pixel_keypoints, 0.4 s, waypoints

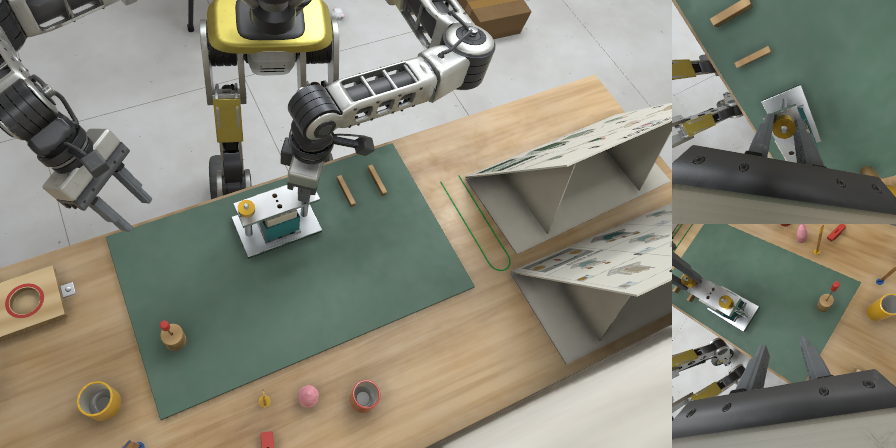R -310 -21 841, 40 59 70, -40 80 -45, 44. L -52 -65 971, -10 45 89, -21 86 -46, 28. Base. Camera 959, 10 -45 -89

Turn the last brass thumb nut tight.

L474385500465447509475440492 B500500500
